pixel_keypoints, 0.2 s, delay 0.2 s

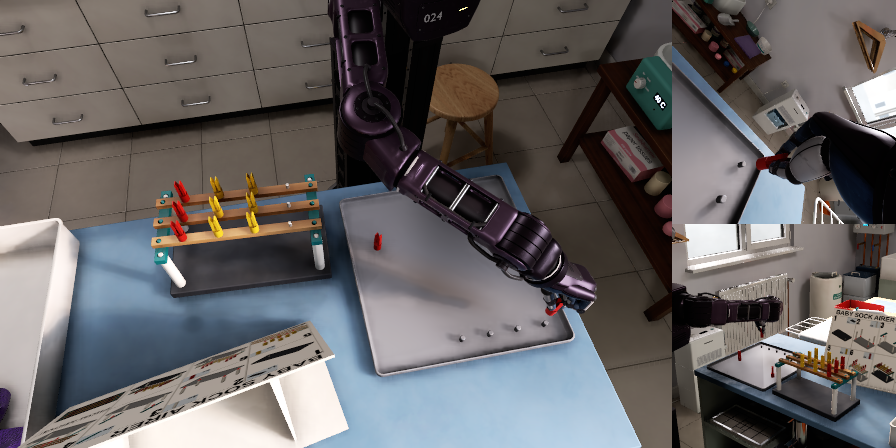R 355 128 750, 10 73 68, 99 -14 0, 0, tips 14 31 105, 14 47 106, 5 38 54, -8 35 48, -18 34 44. Base. Camera 809, -3 -53 -84

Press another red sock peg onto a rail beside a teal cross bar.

R736540499712618499725615499t501509497i501490497m500500500r500500500l500500500 B488487391
